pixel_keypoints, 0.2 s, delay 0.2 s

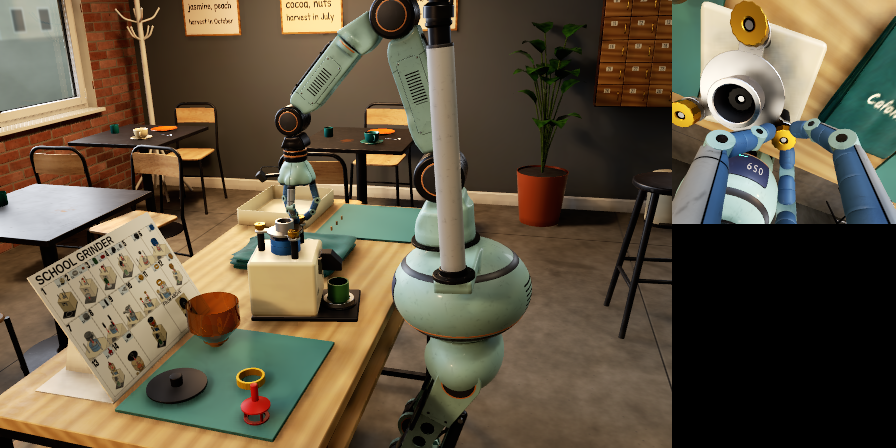R -95 -20 1609, 4 95 32, 32 -32 89, 21, tips 0 -19 146, 17 6 145, -14 12 146. Base. Camera 738, -3 -94 -33

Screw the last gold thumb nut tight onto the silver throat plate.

R460420499459488506465484494t500525485i468489478m526475477
